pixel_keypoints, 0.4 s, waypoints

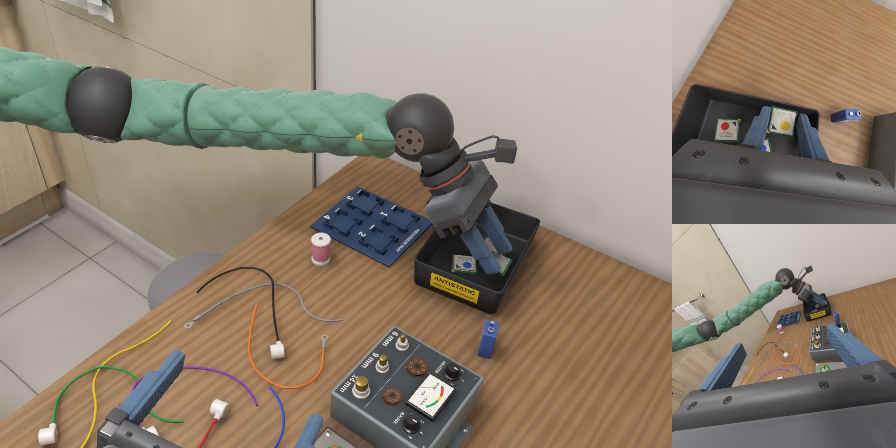R -75 138 516, 32 -47 82, 91 38 -14, 110. L 220 42 911, 54 80 26, -50 56 -66, 37. Camera 689, 2 -76 -65

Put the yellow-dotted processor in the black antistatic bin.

R321903502 L610475530647593532659560527
